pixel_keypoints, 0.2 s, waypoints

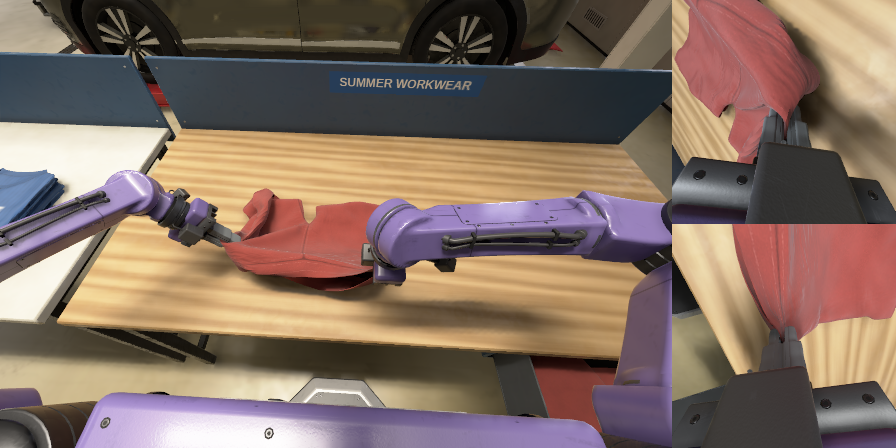R 93 93 555, 3 39 92, 7 -92 39, 4. L -242 42 631, 62 47 63, -75 58 31, 7. Base. Head 3 54. Camera 1472, 0 -58 -81

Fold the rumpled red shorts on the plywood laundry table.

R552563516544592513543579509 L346502491392541493398535495 B500500499
